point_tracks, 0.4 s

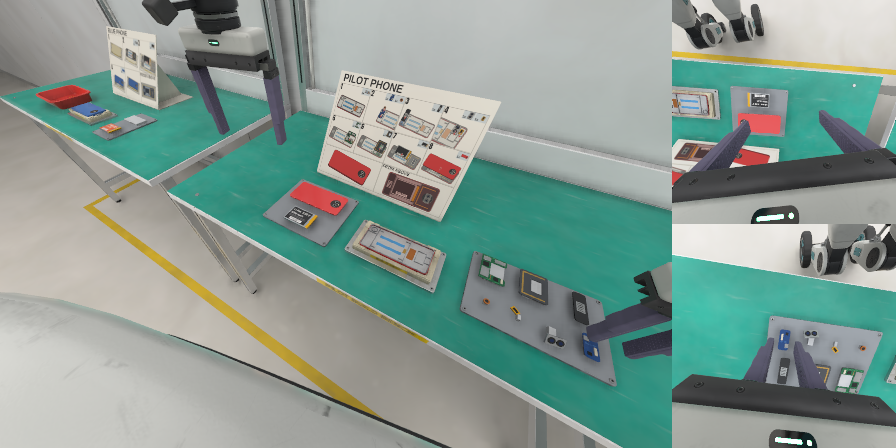R 458 192 368, 0 66 76, -86 -39 33, 37. L -178 -193 470, 0 65 76, -95 -23 20, 128. Base. Camera 464, 0 -65 -76
0: (705.2, 314.6, 0.278)
1: (636.7, 349.9, 0.359)
2: (592.2, 330.3, 0.378)
10: (229.8, 62.3, 0.379)
11: (220.3, 125.6, 0.485)
12: (282.0, 136.3, 0.455)
base: (0.000, 0.000, 0.000)

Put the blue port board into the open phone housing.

0: (683.7, 319.2, 0.295)
1: (622.9, 351.9, 0.376)
2: (581.0, 333.0, 0.395)
